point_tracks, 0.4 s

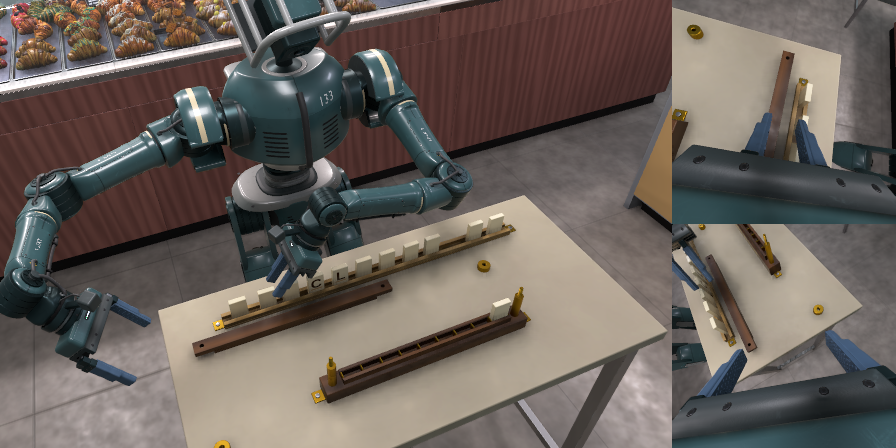R -349 216 963, 67 53 52, 4 68 -74, 110. L -124 125 1148, -52 76 40, -38 -62 69, 34. Base. Camera 1834, -3 -74 -67
0: (70.9, 317.0, 0.901)
1: (142.3, 317.4, 1.011)
2: (125.4, 380.5, 0.915)
10: (303.7, 240.1, 1.100)
11: (271.2, 274.5, 1.166)
12: (279.1, 292.5, 1.129)
base: (0.000, 0.000, 0.000)

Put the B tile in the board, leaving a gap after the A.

10: (263.8, 243.2, 1.116)
11: (233.3, 276.8, 1.181)
12: (240.0, 294.7, 1.144)
